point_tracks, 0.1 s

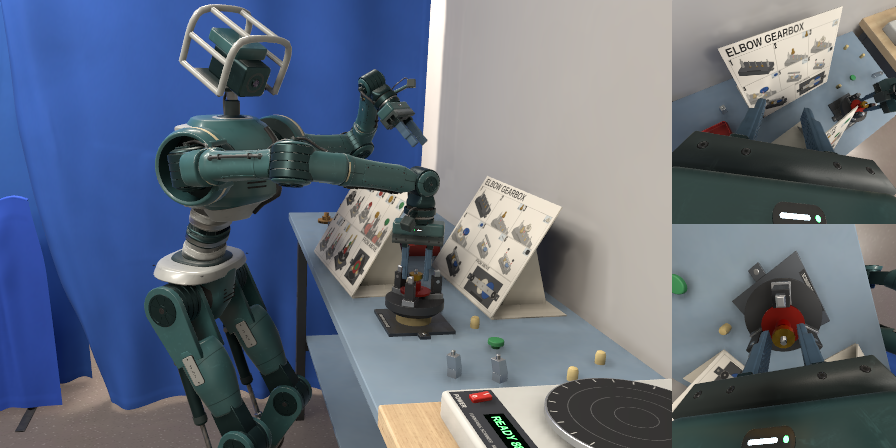R 178 111 1546, -4 97 23, -98 -8 17, 36. L 222 -226 1884, 59 79 -19, -51 18 -84, 50. Base. Camera 580, 3 -97 -23
0: (418.2, 220.5, 1.518)
1: (427.5, 274.1, 1.542)
2: (402.3, 271.8, 1.551)
10: (390.1, 106.3, 1.906)
11: (411.4, 140.7, 1.854)
12: (422.0, 138.7, 1.913)
base: (0.000, 0.000, 0.000)

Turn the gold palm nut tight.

0: (418.2, 220.5, 1.519)
1: (426.3, 272.2, 1.555)
2: (403.2, 273.7, 1.538)
